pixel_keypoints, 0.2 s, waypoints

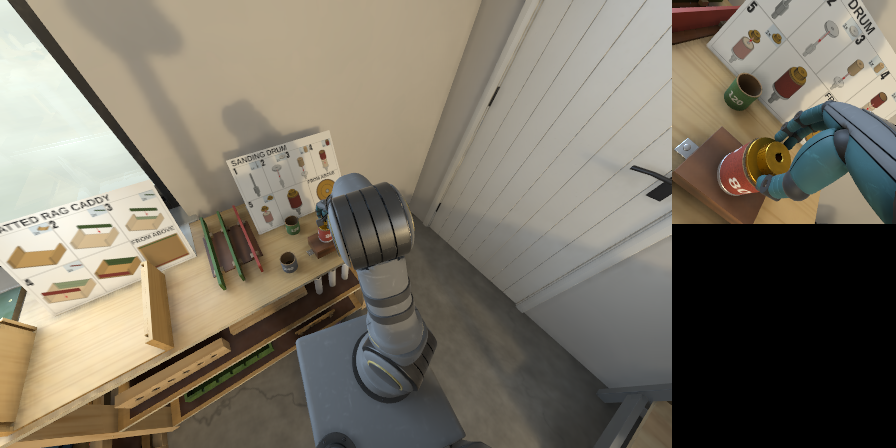R -37 -10 770, 2 66 75, -51 -64 57, 40, tips 12 13 104, 20 66 106, 5 66 105. Base. Camera 727, 0 -64 -77

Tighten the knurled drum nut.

R486454494495496510481489484t500500500i500500500m500500500 B500500500
